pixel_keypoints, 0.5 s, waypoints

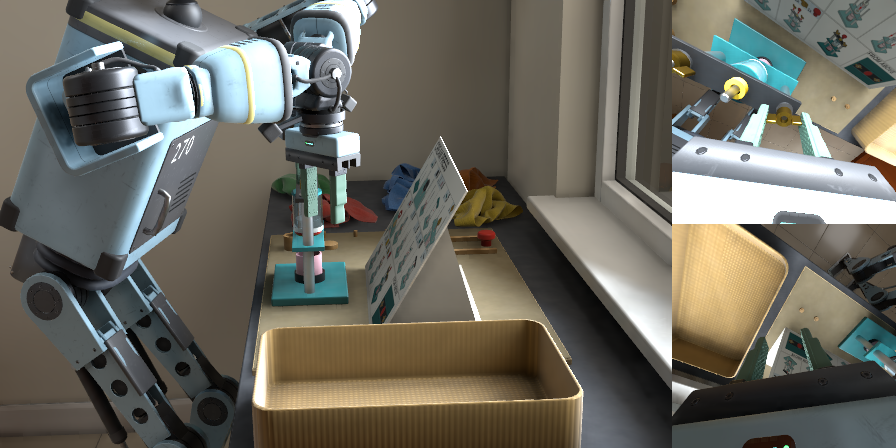R -18 -19 1459, 3 96 28, -70 -19 69, 47. L -53 -77 1748, 0 96 28, 28 27 -92, 43. Base. Camera 654, -3 -96 -28

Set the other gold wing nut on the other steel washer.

R485361500 L469340500467445503472434499 B500500500
